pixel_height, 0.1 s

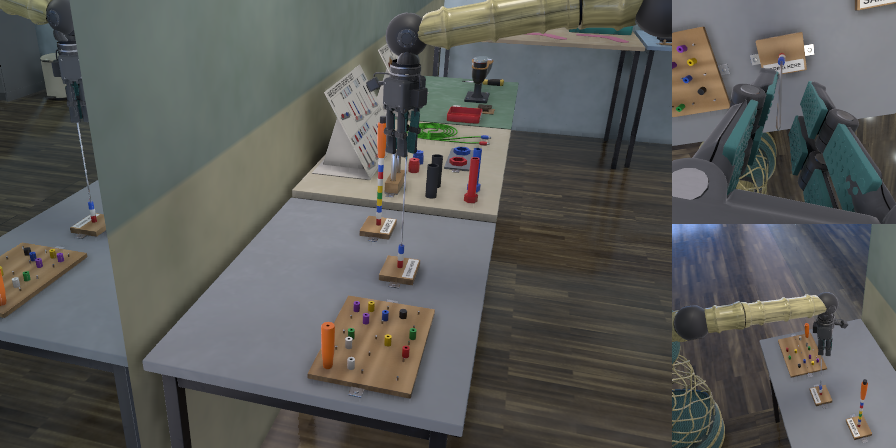R 146 444 1334, 0 100 0, 68 0 73, 23. Camera 744, 0 43 90, 100 -1 0

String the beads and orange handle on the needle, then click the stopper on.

R401136320500500500506
